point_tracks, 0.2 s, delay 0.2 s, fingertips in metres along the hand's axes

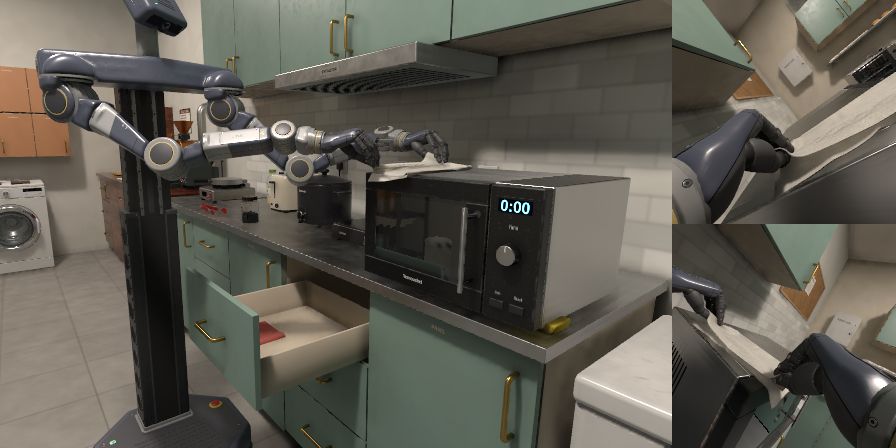R 97 -159 1091, 72 68 12, 67 -65 -36, 0, tips 13 43 125, 22 50 126, 4 51 127, -13 47 121, -27 49 109. L 298 -186 1231, 48 78 -40, -44 61 66, 0, tips 12 -44 124, 22 -50 125, 3 -52 127, -13 -47 122, -28 -49 109. Camera 1271, 0 -98 -19
0: (339.0, 127.9, 1.077)
1: (369.9, 163.8, 1.095)
2: (375.4, 158.3, 1.088)
3 thumb: (0.013, 0.043, 0.125)
4 index: (0.022, 0.050, 0.126)
5 middle: (0.004, 0.051, 0.127)
6 ring: (-0.013, 0.047, 0.121)
7 little: (-0.027, 0.049, 0.109)
10: (415.2, 130.0, 1.279)
11: (436.1, 161.2, 1.237)
12: (440.2, 156.3, 1.224)
13 thumb: (0.012, -0.044, 0.124)
14 index: (0.022, -0.050, 0.125)
15 middle: (0.003, -0.052, 0.127)
16 ring: (-0.013, -0.047, 0.122)
17 little: (-0.028, -0.049, 0.109)

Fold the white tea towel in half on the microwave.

0: (335.2, 127.8, 1.070)
1: (366.4, 163.9, 1.088)
2: (371.9, 158.4, 1.081)
3 thumb: (0.018, 0.065, 0.115)
4 index: (0.020, 0.039, 0.121)
5 middle: (0.005, 0.042, 0.123)
6 ring: (-0.012, 0.048, 0.122)
10: (412.5, 130.4, 1.272)
11: (433.3, 161.8, 1.230)
12: (437.4, 156.9, 1.217)
13 thumb: (0.018, -0.063, 0.116)
14 index: (0.020, -0.037, 0.120)
15 middle: (0.004, -0.043, 0.122)
16 ring: (-0.013, -0.048, 0.122)
17 little: (-0.028, -0.050, 0.109)
